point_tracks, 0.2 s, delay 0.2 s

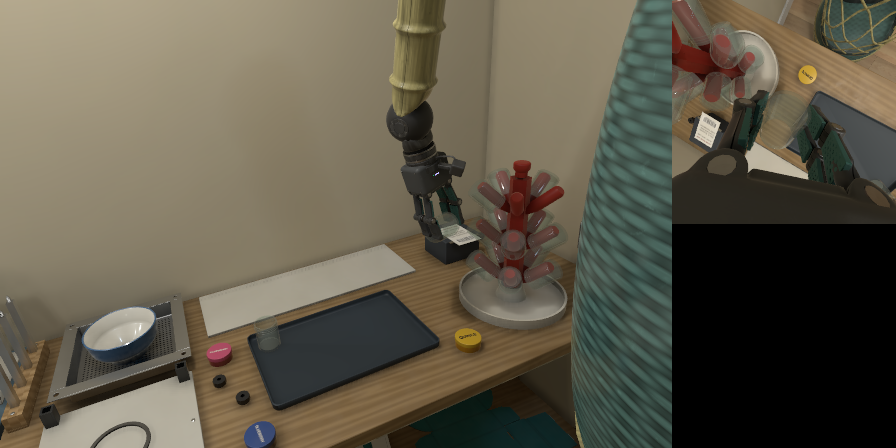R 221 -3 914, 36 84 41, -78 51 -35, 50. Camera 673, -9 -90 -42
0: (424.9, 170.7, 0.864)
1: (452.3, 213.1, 0.926)
2: (429.0, 230.2, 0.901)

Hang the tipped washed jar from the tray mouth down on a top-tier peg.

0: (442.9, 146.0, 0.845)
1: (484.6, 186.4, 0.879)
2: (463.1, 204.8, 0.868)
